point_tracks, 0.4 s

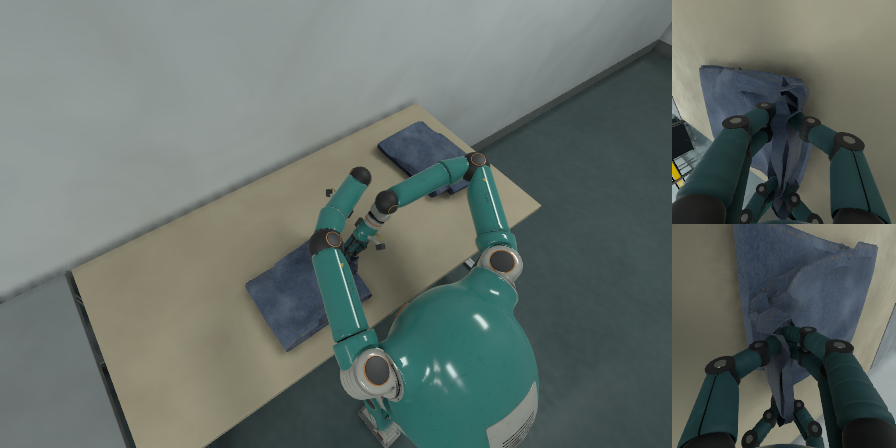R 42 107 1258, -47 73 49, -65 9 -75, 0, tips 0 -11 142, 12 6 145, -12 5 147. L -31 28 1316, -45 73 51, 66 -11 74, 0, tips 0 14 143, 12 -3 147, -12 -3 146. Base. Camera 1195, 3 -56 -83
0: (366.4, 229.0, 1.198)
1: (349.6, 255.0, 1.265)
2: (345.8, 256.0, 1.250)
3: (0.000, -0.011, 0.142)
4: (0.012, 0.006, 0.145)
5: (-0.012, 0.005, 0.147)
10: (342.1, 204.7, 1.255)
11: (327.9, 230.7, 1.323)
12: (323.9, 231.4, 1.309)
13: (0.000, 0.014, 0.143)
14: (0.012, -0.003, 0.147)
15: (-0.012, -0.003, 0.146)
base: (0.000, 0.000, 0.000)

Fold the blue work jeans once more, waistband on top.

0: (367.4, 228.9, 1.202)
1: (349.7, 255.1, 1.266)
2: (346.0, 255.9, 1.250)
3: (0.000, 0.013, 0.129)
4: (0.012, -0.012, 0.135)
5: (-0.012, -0.018, 0.133)
10: (343.3, 204.3, 1.259)
11: (328.1, 230.6, 1.324)
12: (324.2, 231.1, 1.309)
13: (0.000, -0.012, 0.129)
14: (0.012, 0.022, 0.132)
15: (-0.012, 0.019, 0.133)
